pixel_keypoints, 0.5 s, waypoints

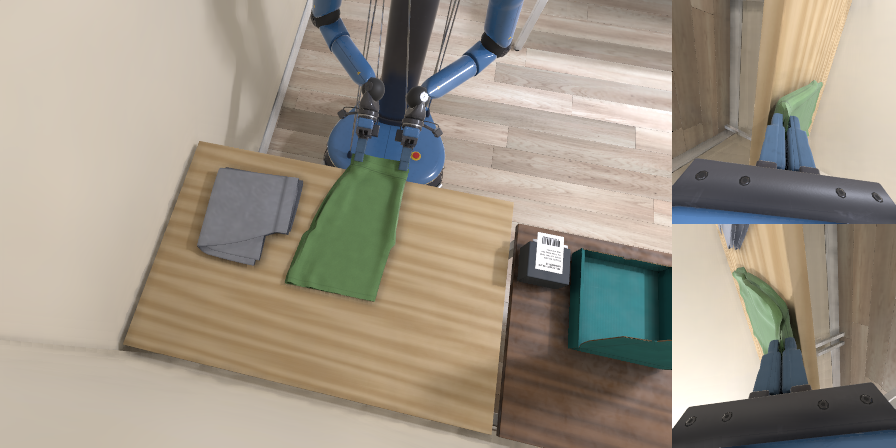R 76 -218 1390, -20 97 11, 12 -8 99, 6. L 220 -186 1378, -20 97 11, -11 8 -99, 7. Base. Camera 1280, -2 -33 -94

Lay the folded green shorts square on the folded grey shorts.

R519373314513432369514428361 L572389311563447368564443360
